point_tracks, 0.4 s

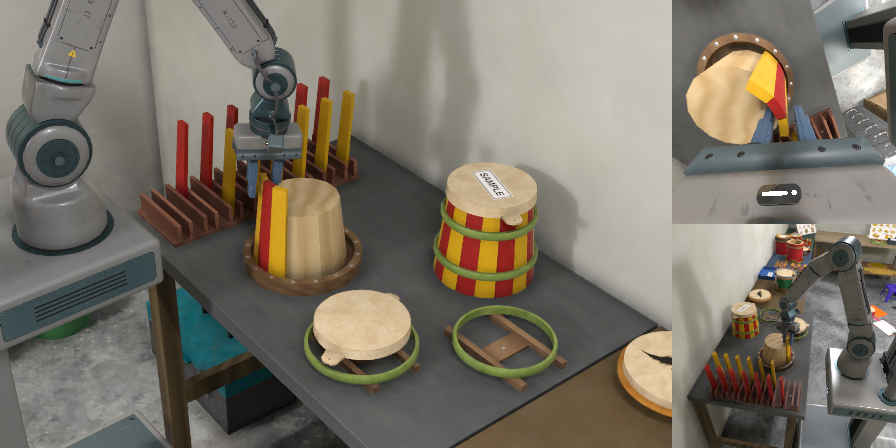R -128 -62 1763, -12 81 57, -96 5 -27, 28. Camera 1071, 1 -84 -54
0: (267.7, 128.2, 1.694)
1: (275.4, 187.2, 1.769)
2: (248.3, 188.2, 1.756)

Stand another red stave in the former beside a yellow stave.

0: (268.3, 122.6, 1.688)
1: (277.0, 182.1, 1.763)
2: (247.7, 183.1, 1.749)
